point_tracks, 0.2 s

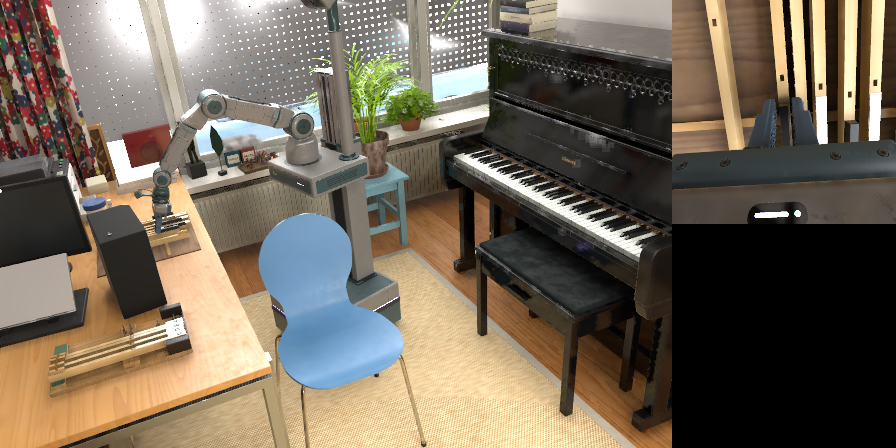R -730 22 2392, -18 93 33, -36 -37 86, 15. Base. Camera 1039, -12 -89 -44
0: (159.1, 200.8, 2.353)
1: (157.1, 230.0, 2.377)
2: (156.3, 226.8, 2.407)
base: (0.000, 0.000, 0.000)

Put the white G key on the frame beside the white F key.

0: (159.1, 200.9, 2.353)
1: (157.0, 229.4, 2.384)
2: (156.5, 227.6, 2.401)
